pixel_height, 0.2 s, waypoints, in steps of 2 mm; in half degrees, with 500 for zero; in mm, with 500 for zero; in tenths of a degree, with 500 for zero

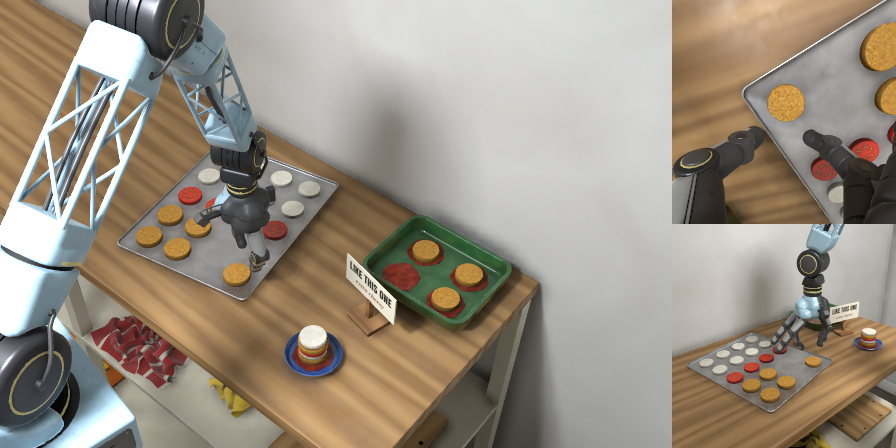R -166 1263 1197, 0 100 2, -47 -2 88, 46, tips 0 -36 176, 30 124 157, 0 34 178, -30 125 157. Base. Camera 2195, 1 70 71, 100 -1 0

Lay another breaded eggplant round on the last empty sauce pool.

R235254464500500501501t500500500i500500500m500500500r500500500 B500500500
